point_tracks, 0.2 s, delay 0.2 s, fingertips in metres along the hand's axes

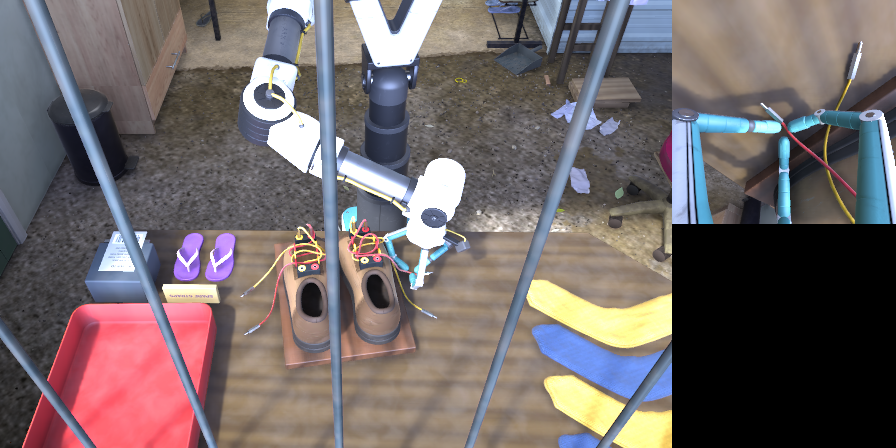R 166 124 1335, -13 69 71, -89 24 -39, 13, tips 0 -11 167, 11 6 167, -14 8 167. Base. Camera 1835, -2 -69 -72
0: (421.1, 242.6, 1.250)
1: (415.0, 276.3, 1.341)
2: (402.5, 280.4, 1.328)
3 thumb: (0.000, -0.011, 0.167)
4 index: (0.011, 0.006, 0.167)
5 middle: (-0.014, 0.008, 0.167)
base: (0.000, 0.000, 0.000)

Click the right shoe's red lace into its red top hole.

0: (420.5, 243.6, 1.252)
1: (412.5, 278.3, 1.341)
2: (405.0, 280.8, 1.333)
3 thumb: (0.000, -0.003, 0.167)
4 index: (0.004, 0.002, 0.168)
5 middle: (-0.014, 0.008, 0.168)
